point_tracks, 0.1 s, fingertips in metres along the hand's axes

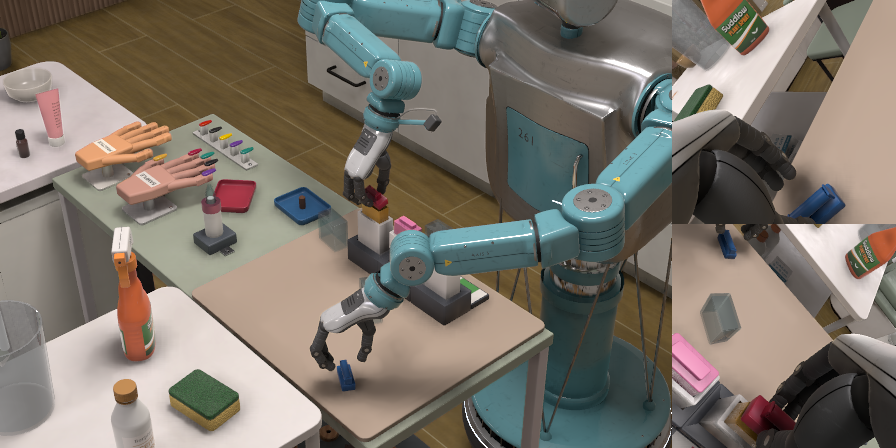R 67 -53 2013, 18 64 75, -75 58 -31, 17, tips 15 30 124, 20 62 125, 4 62 125. L 16 215 1815, 3 82 58, 98 -12 12, 37, tips 15 -21 125, 21 -73 126, 4 -73 125. Base. Camera 1279, -3 -82 -57
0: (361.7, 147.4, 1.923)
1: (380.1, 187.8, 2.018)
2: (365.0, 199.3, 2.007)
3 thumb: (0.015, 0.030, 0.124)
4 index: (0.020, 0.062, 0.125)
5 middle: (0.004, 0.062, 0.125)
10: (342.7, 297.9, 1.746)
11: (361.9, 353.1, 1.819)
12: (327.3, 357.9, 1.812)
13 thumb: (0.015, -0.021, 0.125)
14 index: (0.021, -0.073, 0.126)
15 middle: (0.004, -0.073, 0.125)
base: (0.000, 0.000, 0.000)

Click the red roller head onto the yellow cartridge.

0: (362.9, 144.9, 1.928)
1: (377.8, 188.7, 2.020)
2: (368.7, 195.5, 2.013)
3 thumb: (0.018, 0.054, 0.116)
4 index: (0.020, 0.046, 0.119)
5 middle: (0.004, 0.053, 0.121)
10: (342.7, 297.9, 1.746)
11: (361.9, 353.1, 1.819)
12: (327.4, 357.9, 1.812)
15 middle: (0.004, -0.073, 0.126)
